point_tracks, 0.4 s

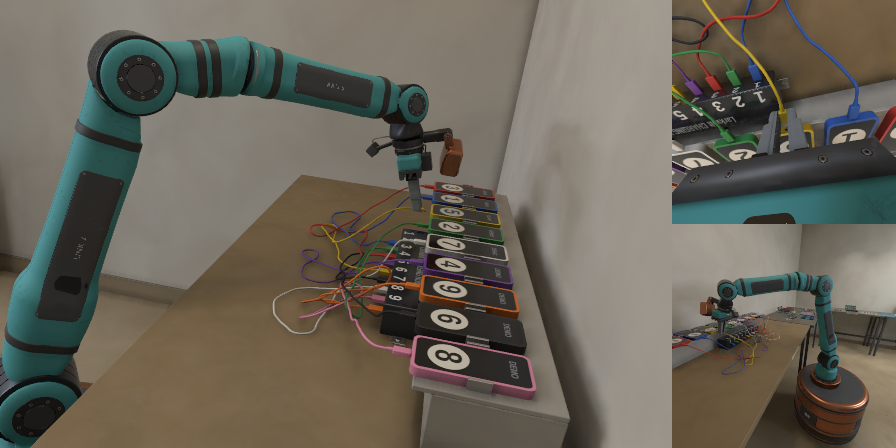R 181 -45 1215, 17 93 31, 21 -34 92, 11. Camera 513, 10 -92 -37
0: (408.6, 151.2, 1.178)
1: (415.0, 205.3, 1.201)
2: (415.9, 201.0, 1.230)

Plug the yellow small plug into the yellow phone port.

0: (413.5, 152.2, 1.176)
1: (419.7, 205.6, 1.205)
2: (420.2, 202.7, 1.223)
